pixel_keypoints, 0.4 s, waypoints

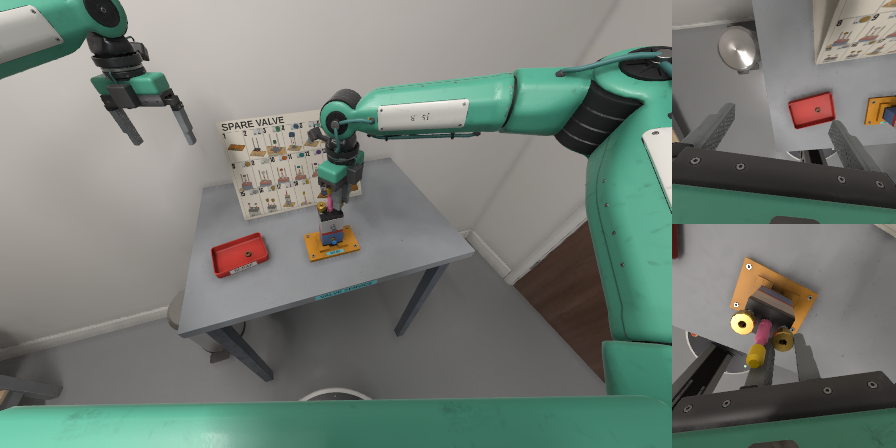R 13 -56 562, 0 69 72, 60 -58 55, 23. L -385 -191 499, 0 69 72, 100 -1 1, 110. Camera 530, 0 -69 -72

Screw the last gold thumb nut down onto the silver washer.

R505401500498474494510456506 L292277500357371500299371500
